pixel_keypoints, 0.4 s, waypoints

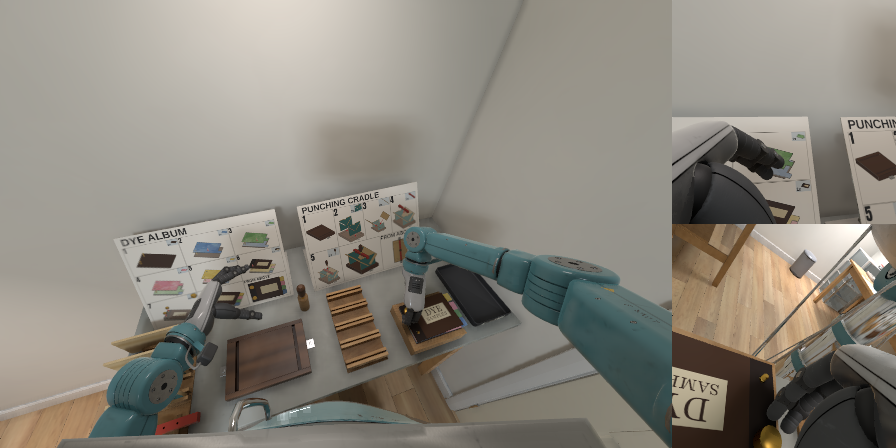R 210 251 651, -1 69 72, -24 70 -67, 27, tips 15 26 124, 24 68 126, 6 68 125. L -201 158 524, 58 7 81, 42 82 -38, 96, tips 15 12 123, 21 -106 124, 4 -106 125. Base. Camera 716, 0 -70 -72

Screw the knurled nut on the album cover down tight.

R581596501565615503576640498t500500500i500500500m500500500 L358615500421635500407566500 B500500500
